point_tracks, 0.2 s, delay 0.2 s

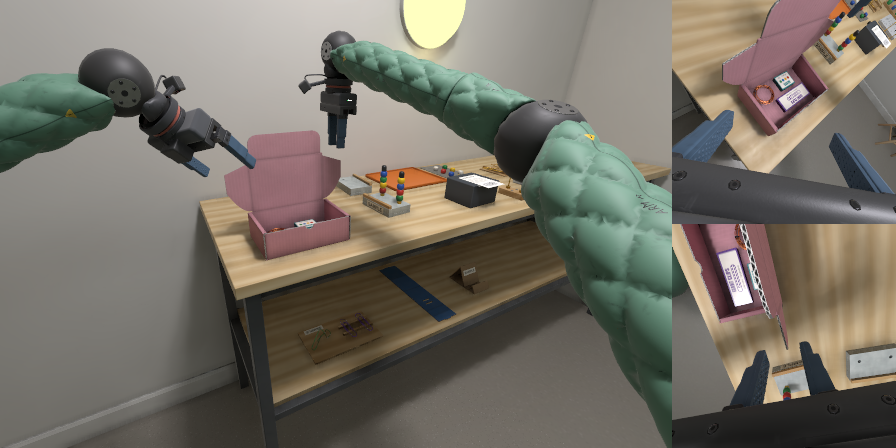R 1 -215 850, -4 91 41, -47 -38 80, 36. L -212 -111 620, 44 40 81, 89 -6 -45, 110. Base. Head -8 24. Camera 386, 0 -91 -42
0: (337.2, 91.7, 0.801)
1: (340.5, 143.0, 0.828)
2: (330.5, 139.2, 0.873)
10: (171.0, 124.1, 0.523)
11: (250.3, 159.6, 0.590)
12: (200.2, 169.3, 0.649)
base: (0.000, 0.000, 0.000)
head: (-0.138, 0.427)

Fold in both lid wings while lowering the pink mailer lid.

0: (337.1, 91.7, 0.801)
1: (340.5, 143.0, 0.828)
2: (330.5, 139.2, 0.873)
10: (187.9, 126.7, 0.544)
11: (259.8, 164.1, 0.618)
12: (207.4, 170.2, 0.669)
